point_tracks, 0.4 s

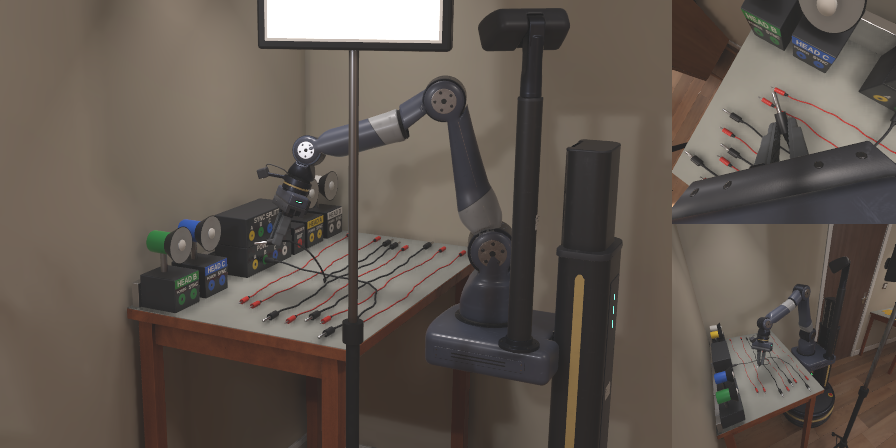R -142 35 2356, -36 93 11, -33 -23 91, 14. Base. Camera 1563, 0 -97 -25
0: (293.0, 190.7, 2.343)
1: (277.1, 239.6, 2.340)
2: (273.0, 236.0, 2.371)
base: (0.000, 0.000, 0.000)

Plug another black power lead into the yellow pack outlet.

0: (301.4, 186.8, 2.415)
1: (282.8, 231.7, 2.436)
2: (283.9, 229.6, 2.456)
